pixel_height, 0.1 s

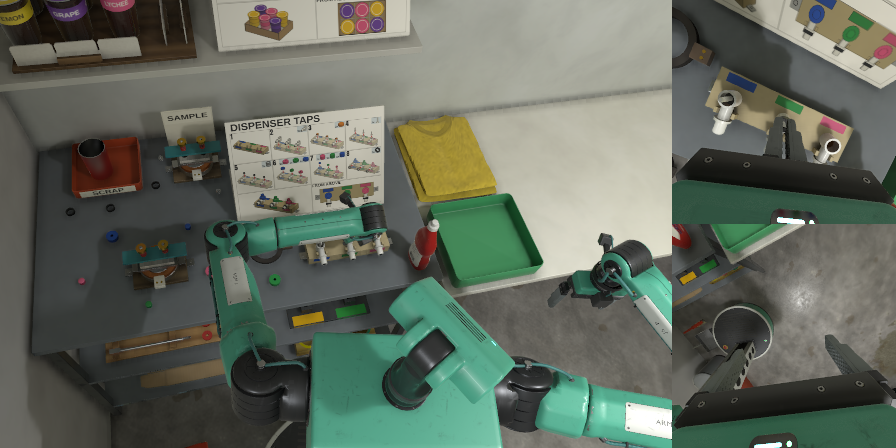R 674 1113 504, 0 100 0, 100 0 0, 110. L 177 1365 802, -15 94 31, 88 -2 48, 5. Base. Camera 1453, 8 85 52, 100 -10 0

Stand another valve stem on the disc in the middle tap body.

R576302340500500500500 L349236083500500500495 B500500500
